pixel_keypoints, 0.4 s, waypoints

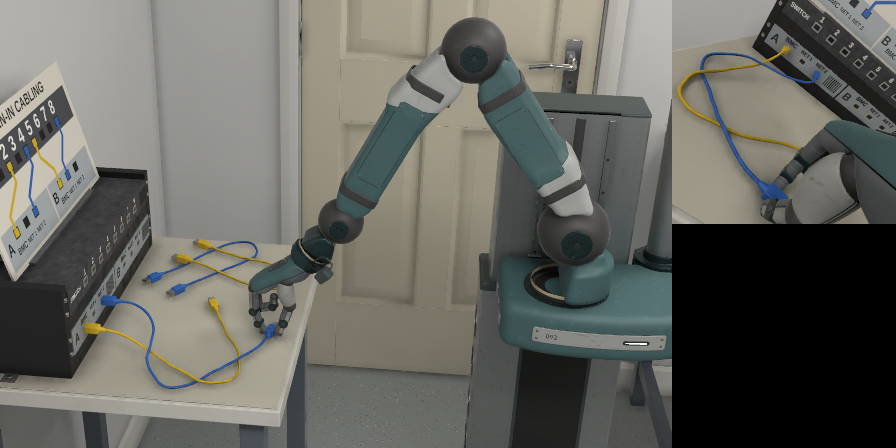R -114 179 1754, -4 93 38, -98 -11 17, 4, tips 16 33 124, 16 59 126, 7 44 64. Base. Camera 949, 1 -90 -44

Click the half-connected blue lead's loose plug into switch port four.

R436578482439654501429656497t499504499i500496499m500500502
